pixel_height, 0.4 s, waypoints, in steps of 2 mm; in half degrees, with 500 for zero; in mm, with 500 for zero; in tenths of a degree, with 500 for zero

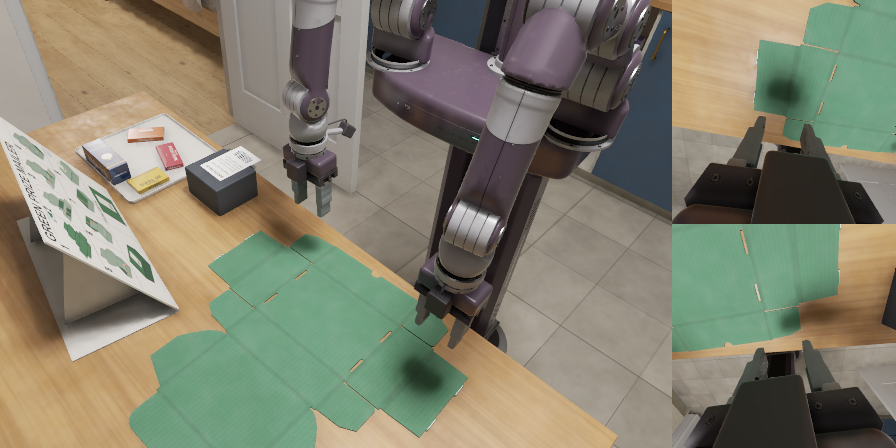R -26 679 791, 5 100 -3, -75 5 66, 51. L 182 675 497, -3 100 3, -74 -5 67, 51. Base. Camera 1617, 2 68 73, 100 -3 0

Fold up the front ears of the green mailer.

R295224436497500498489 L442322437502501503489 B500500500
